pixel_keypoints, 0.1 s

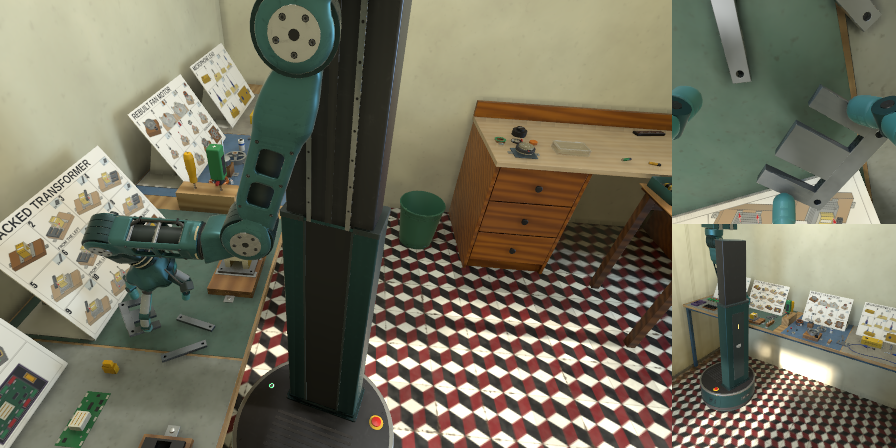R -410 184 883, -22 78 59, -79 21 -58, 104, tips 0 -69 153, 49 28 153, -49 28 153. Base. Camera 1573, 4 -79 -61

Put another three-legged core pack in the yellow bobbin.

R330562501350614487297616510t500500500i483490498m517490498 B500500500
